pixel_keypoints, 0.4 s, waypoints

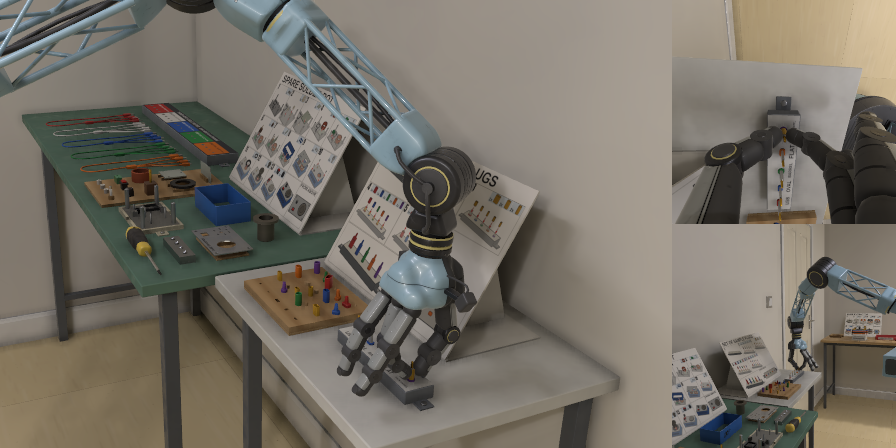R 112 202 1242, -10 94 32, -88 7 -46, 3, tips 0 -14 176, 30 103 174, 0 13 178, -30 94 177. Camera 676, 3 -93 -36

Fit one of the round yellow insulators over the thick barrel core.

R586594500583705501568709499t500499500i500501500m500502500r500500500
